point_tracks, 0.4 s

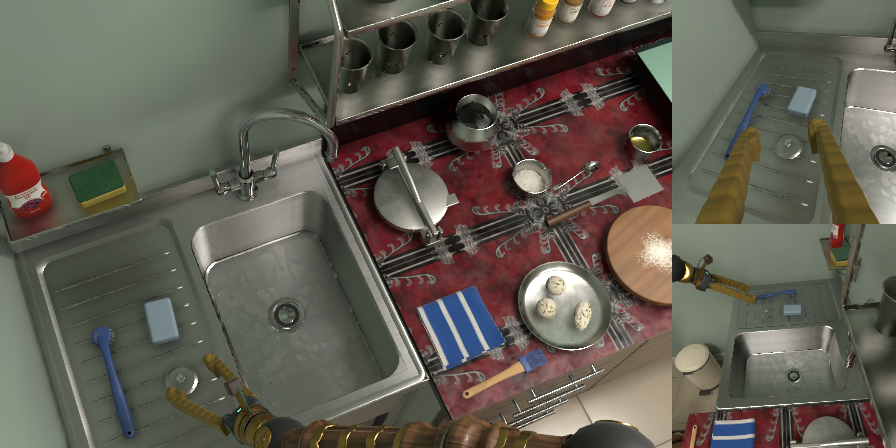R -269 301 1640, -57 -19 80, 70 -62 36, 70. Camera 2584, 6 -44 -90
0: (224.0, 402.4, 1.544)
1: (176.7, 396.5, 1.624)
2: (212.2, 364.3, 1.656)

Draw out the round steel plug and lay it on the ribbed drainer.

0: (224.9, 402.9, 1.541)
1: (177.5, 397.0, 1.621)
2: (213.1, 364.7, 1.653)
